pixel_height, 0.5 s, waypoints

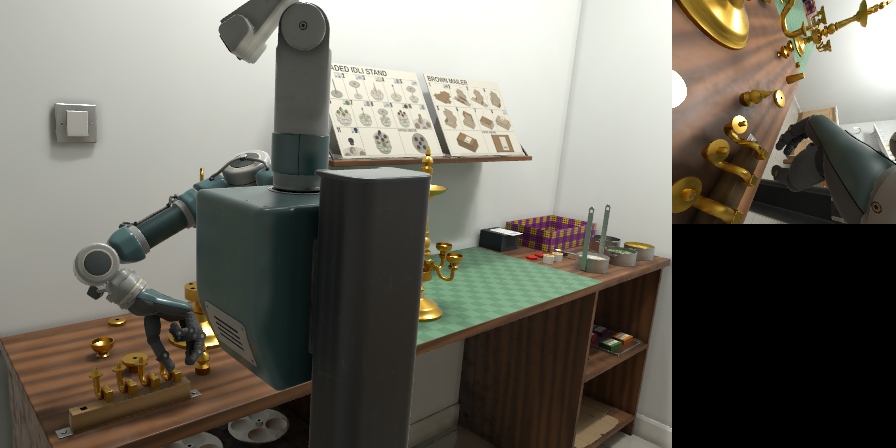R -257 453 904, 35 87 -35, 76 -4 65, 22, tips 15 28 125, 24 65 126, 6 66 126, -10 40 66, -21 39 60. Base. Camera 534, 1 21 98, 100 -5 0

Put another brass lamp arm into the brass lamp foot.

R179359080500500500499t500500500m500500500r500500500l500500500 B500500500
